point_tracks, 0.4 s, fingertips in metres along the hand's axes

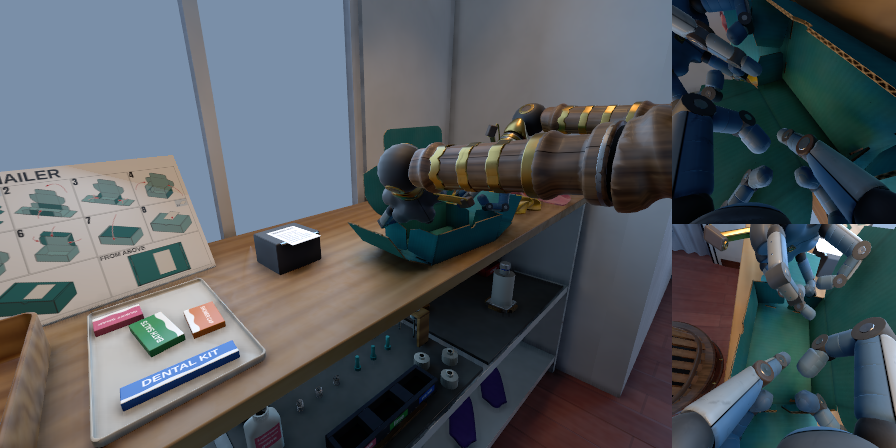R 324 -57 786, -65 76 -5, -5 2 100, 14, tips 0 0 179, 34 0 132, 0 34 132, -33 -1 131. L 210 -39 774, 35 19 92, 43 83 -34, 14, tips 0 0 178, 34 0 132, 0 -34 132, -34 0 132. Base. Camera 305, -6 -95 -30
0: (490.5, 165.5, 0.792)
1: (464.8, 200.1, 0.769)
2: (458.5, 201.4, 0.803)
3 thumb: (0.000, 0.000, 0.179)
4 index: (0.034, 0.000, 0.132)
5 middle: (0.000, 0.034, 0.132)
6 ring: (-0.033, -0.001, 0.131)
10: (412.5, 194.4, 0.664)
11: (421.9, 213.0, 0.769)
12: (414.8, 202.0, 0.780)
13 thumb: (0.000, 0.000, 0.178)
14 index: (0.034, 0.000, 0.132)
15 middle: (0.000, -0.034, 0.132)
16 ring: (-0.034, 0.000, 0.132)
base: (0.000, 0.000, 0.000)

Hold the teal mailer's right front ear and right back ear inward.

0: (490.4, 167.5, 0.794)
1: (464.2, 201.5, 0.770)
2: (458.0, 202.8, 0.805)
5 middle: (0.000, 0.034, 0.131)
6 ring: (-0.037, 0.002, 0.135)
10: (411.7, 197.2, 0.667)
11: (422.0, 214.8, 0.771)
12: (414.7, 203.8, 0.782)
16 ring: (-0.037, 0.003, 0.135)
